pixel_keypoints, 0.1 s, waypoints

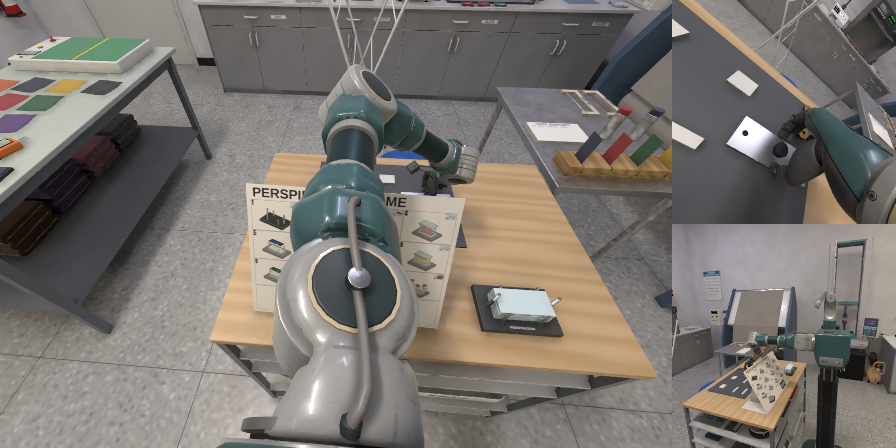R 280 -89 860, 1 64 77, 9 -77 64, 40, tips 15 19 124, 23 74 125, 6 75 125, -10 41 66, -22 39 60. Base. Head -86 50. Camera 640, 0 -64 -77

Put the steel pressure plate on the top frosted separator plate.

R601409501592469498589444504t500500500i500500500m500500500r500500500l501500500 B500500500 E501500
